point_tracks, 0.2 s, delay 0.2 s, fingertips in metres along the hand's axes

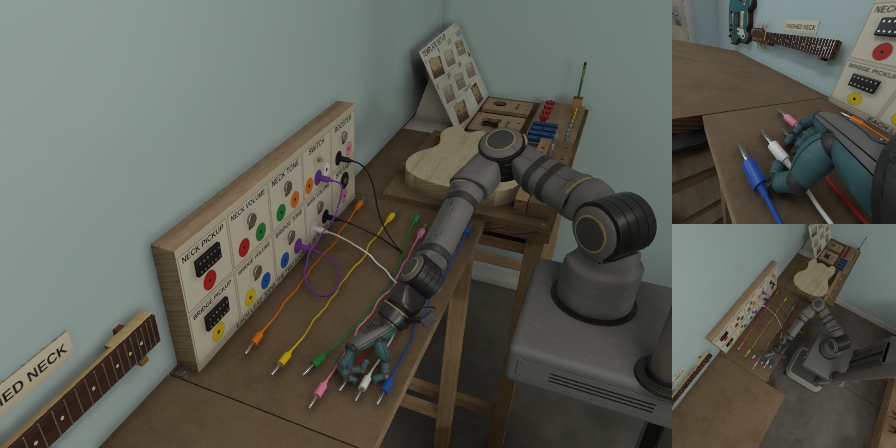R 50 282 1037, -2 100 -2, -99 -2 -14, 15, tips 14 20 91, 14 59 91, 5 37 62. Base. Camera 797, -2 -84 -53
0: (364.7, 314.9, 1.038)
1: (373.2, 382.9, 1.039)
2: (353.6, 383.3, 1.034)
3 thumb: (0.014, 0.020, 0.091)
4 index: (0.014, 0.059, 0.091)
5 middle: (0.005, 0.037, 0.062)
base: (0.000, 0.000, 0.000)

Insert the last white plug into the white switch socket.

0: (364.2, 315.9, 1.040)
1: (370.9, 383.9, 1.040)
2: (356.0, 384.2, 1.036)
3 thumb: (0.015, 0.025, 0.091)
4 index: (0.015, 0.050, 0.091)
5 middle: (0.005, 0.037, 0.063)
